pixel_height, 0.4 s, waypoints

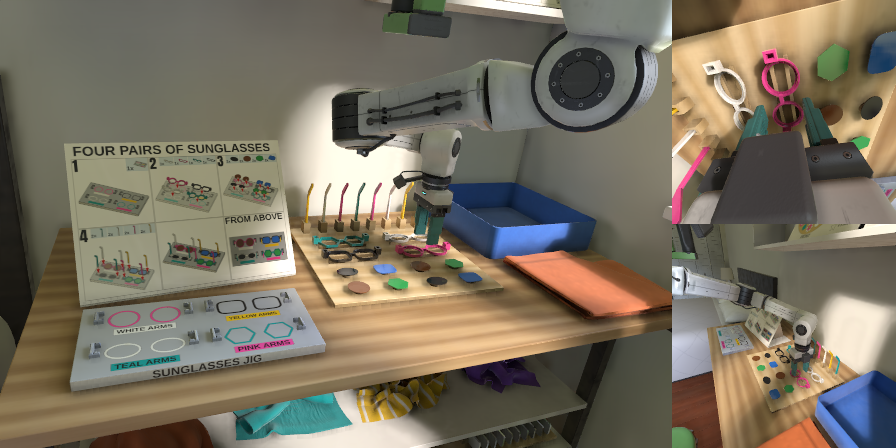R 262 443 1082, 0 100 0, 33 0 -94, 52. Base. Camera 508, 3 37 93, 100 -9 0

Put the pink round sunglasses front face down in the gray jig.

R424246031500501500500 B500500500
